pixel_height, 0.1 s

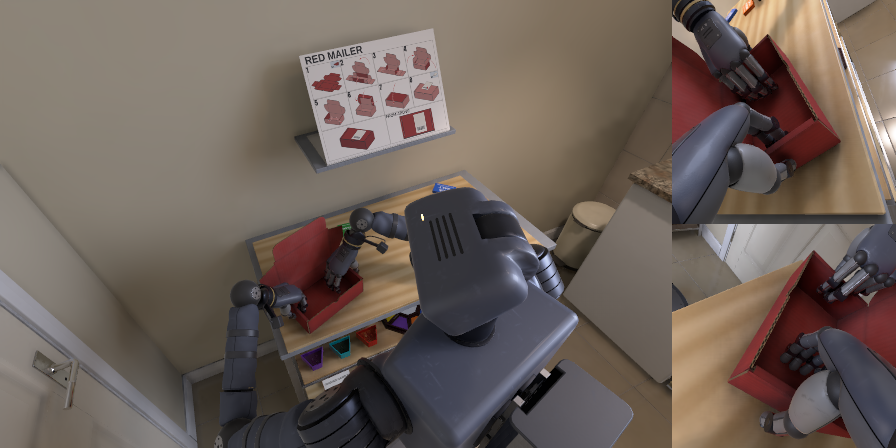R -30 907 691, 6 100 7, -75 9 -65, 61, tips 15 9 125, 20 86 125, 4 84 125, -12 85 122, -28 87 109. L -183 890 567, -1 100 3, -75 1 -66, 4, tips 15 -43 123, 23 -62 125, 6 -62 124, -10 -43 54, -22 -42 51. Base. Camera 940, -5 69 73, 100 7 0

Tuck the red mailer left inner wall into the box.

R346282022501499497498t500500500i502495501m500500501l500500500 L294313048496500500500t500501500i500499500m500499500r500500499l501500501 B500500500
